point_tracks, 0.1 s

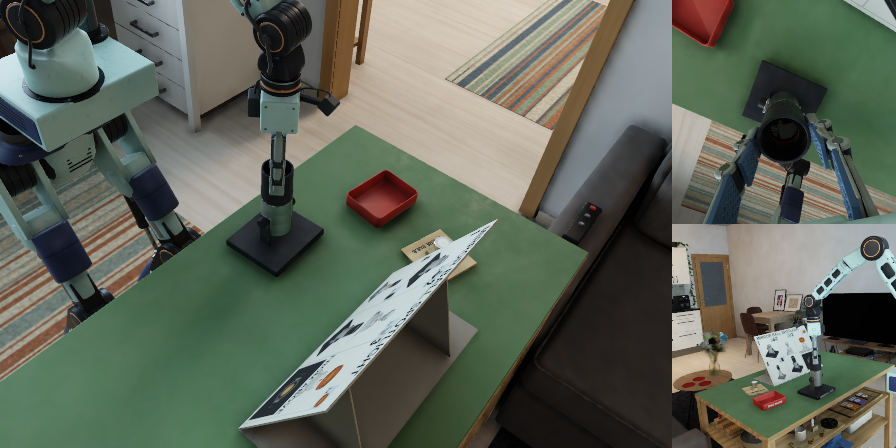R -105 -93 1084, -10 69 72, 4 73 -69, 57. Base. Camera 1670, 9 -69 -72
0: (278.4, 116.5, 0.997)
1: (276.9, 157.2, 1.110)
2: (275.8, 185.7, 1.057)
base: (0.000, 0.000, 0.000)

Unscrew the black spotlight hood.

0: (278.3, 116.7, 0.997)
1: (268.4, 159.7, 1.103)
2: (284.7, 183.0, 1.065)
